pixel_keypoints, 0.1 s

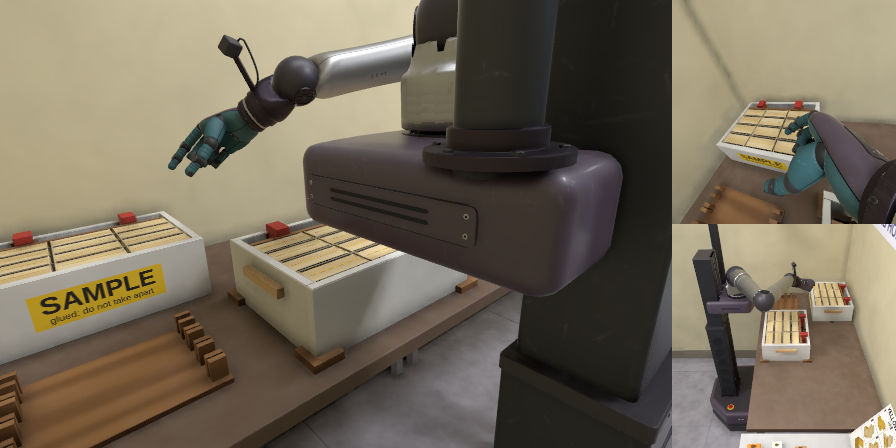R -257 -98 643, -56 79 -24, -62 -21 76, 54, tips 15 -1 124, 15 94 126, 7 43 74, -10 40 66, -21 39 60. Base. Camera 1145, -5 -95 -31

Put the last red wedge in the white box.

R388335471349418464334411473t500499500i500500500m500500500r500500500l500500501 B500500500
